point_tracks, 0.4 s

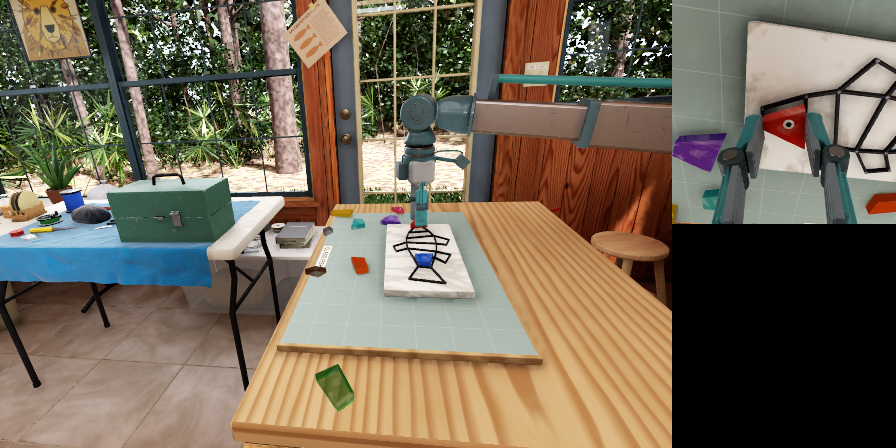R 187 -17 819, 7 93 35, 3 35 -94, 33. Base. Camera 346, -6 -93 -36
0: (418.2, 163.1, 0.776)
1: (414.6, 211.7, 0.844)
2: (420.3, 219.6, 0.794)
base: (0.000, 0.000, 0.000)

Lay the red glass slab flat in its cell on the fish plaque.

0: (418.1, 167.6, 0.780)
1: (414.9, 216.2, 0.844)
2: (419.8, 223.1, 0.801)
